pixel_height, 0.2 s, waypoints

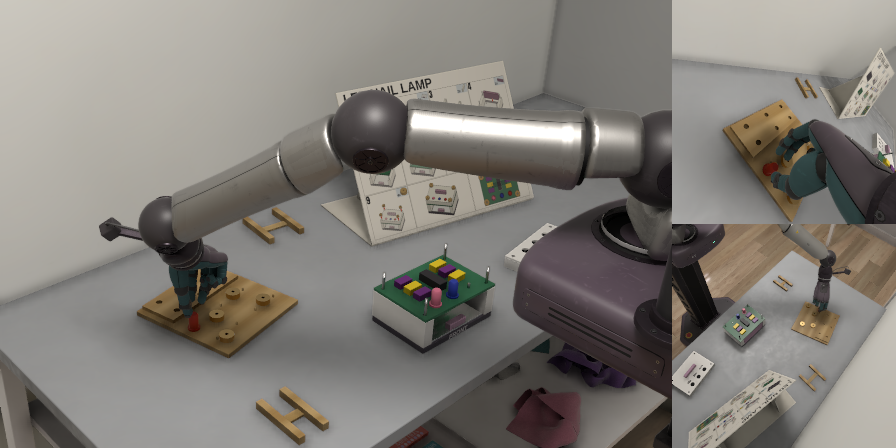R -204 830 1199, 0 100 0, 22 0 97, 24, tips 15 27 125, 24 66 125, 6 67 125, -10 40 66, -22 39 59. Base. Camera 891, 2 49 87, 100 -3 0

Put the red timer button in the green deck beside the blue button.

R191302060500500500499t500500500i500500500m500500500r500500500l500500500 B500500500
